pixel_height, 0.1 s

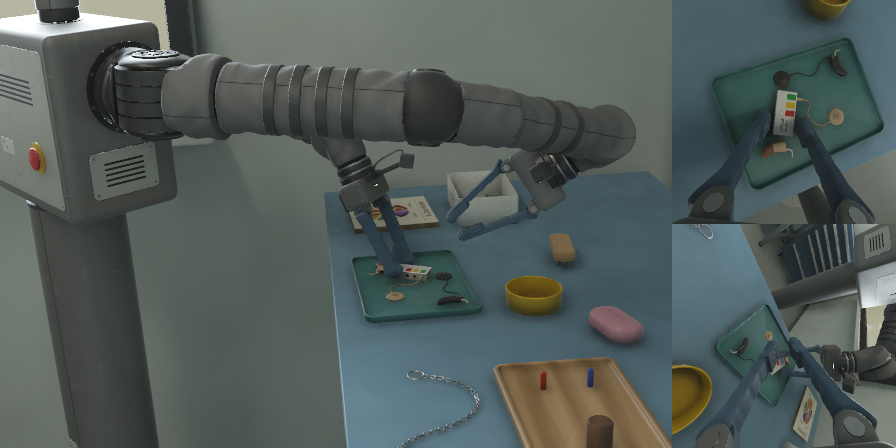R 168 497 1353, -83 54 10, -52 -83 21, 16. L 75 612 1489, 37 90 -24, -43 -6 -90, 42. Camera 640, -2 34 94, 100 6 0

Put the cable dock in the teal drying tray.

L395248052
